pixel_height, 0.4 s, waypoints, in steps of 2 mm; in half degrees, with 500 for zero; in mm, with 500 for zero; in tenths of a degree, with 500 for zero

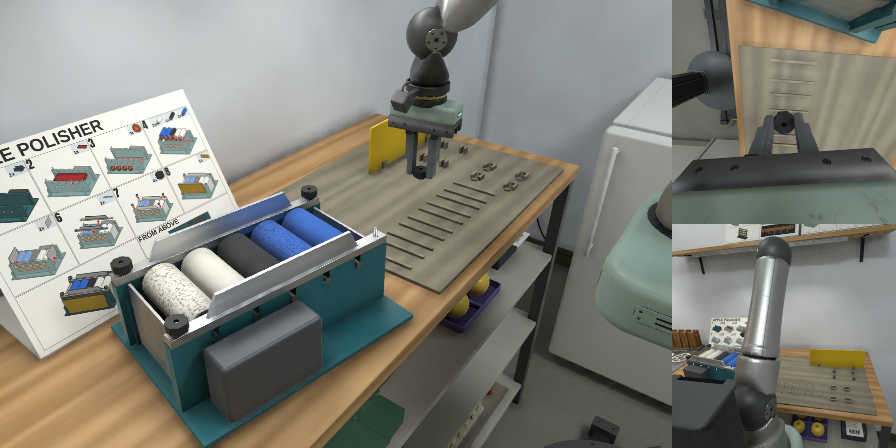R 145 419 876, 0 100 0, -88 0 48, 25. Base. Camera 1408, 0 52 86, 100 0 0

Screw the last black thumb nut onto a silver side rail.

R391187504499468500475 B500500500
